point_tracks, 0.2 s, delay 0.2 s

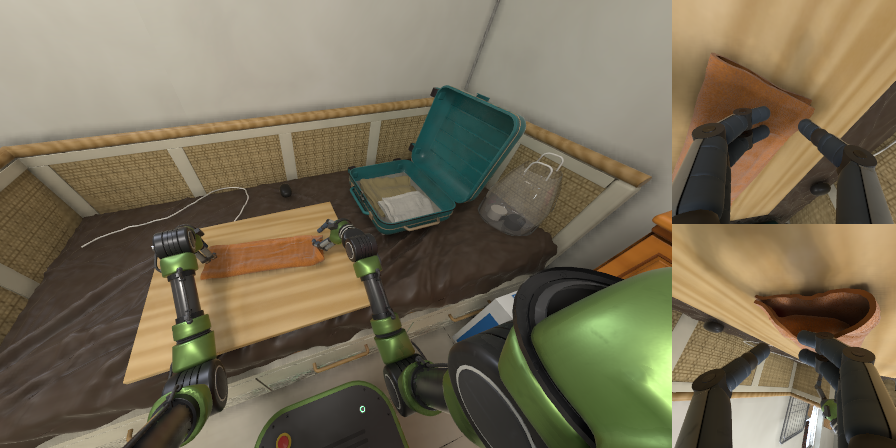R -64 46 838, -68 18 71, -21 88 -42, 30, tips 0 -24 145, 12 23 147, -12 23 147. L -458 96 798, -2 44 90, -61 -72 34, 31, tips 0 25 145, 12 -23 147, -12 -23 146. Base. Head -18 46. Camera 722, 0 -69 -72
0: (340.2, 230.2, 0.752)
1: (319.6, 229.2, 0.849)
2: (316.3, 241.3, 0.828)
3: (0.000, -0.024, 0.145)
4: (0.012, 0.023, 0.147)
5: (-0.012, 0.023, 0.147)
10: (186.9, 237.3, 0.690)
11: (203.4, 244.7, 0.806)
12: (209.3, 255.5, 0.789)
13: (0.000, 0.025, 0.145)
14: (0.012, -0.023, 0.147)
15: (-0.012, -0.023, 0.146)
base: (0.000, 0.000, 0.000)
head: (-0.313, 0.803)

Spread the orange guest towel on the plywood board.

0: (341.4, 229.8, 0.754)
1: (320.7, 228.8, 0.850)
2: (317.5, 240.9, 0.829)
10: (185.8, 236.8, 0.689)
11: (202.4, 244.3, 0.806)
12: (208.4, 255.1, 0.789)
14: (0.012, -0.024, 0.147)
